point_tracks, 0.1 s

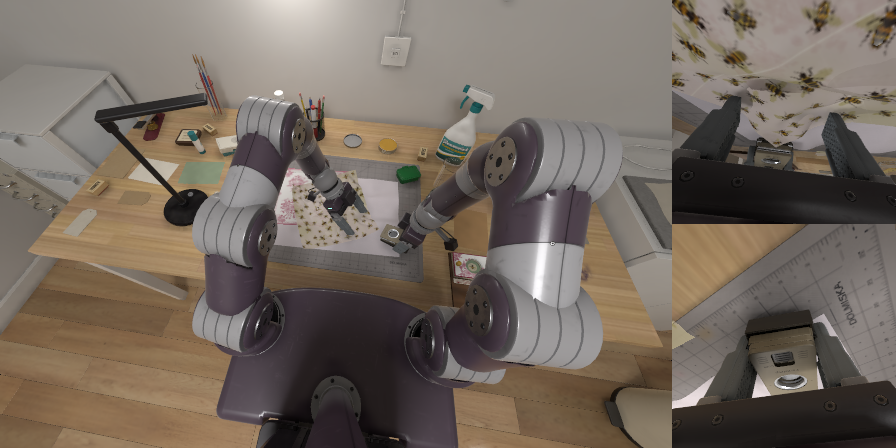R 201 50 728, -14 42 90, -50 75 -43, 56. L 63 -12 771, 54 65 54, 48 -76 44, 82. Base. Camera 684, 0 -50 -87
0: (419.8, 222.9, 0.621)
1: (406.3, 230.1, 0.745)
2: (396.7, 249.7, 0.712)
10: (334.6, 192.3, 0.706)
11: (361.6, 207.4, 0.793)
12: (347.5, 231.6, 0.748)
base: (0.000, 0.000, 0.000)

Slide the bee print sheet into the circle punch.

0: (419.3, 222.6, 0.621)
1: (405.2, 231.1, 0.743)
2: (396.8, 248.1, 0.714)
10: (334.8, 193.6, 0.709)
11: (361.5, 208.3, 0.798)
12: (347.4, 232.5, 0.754)
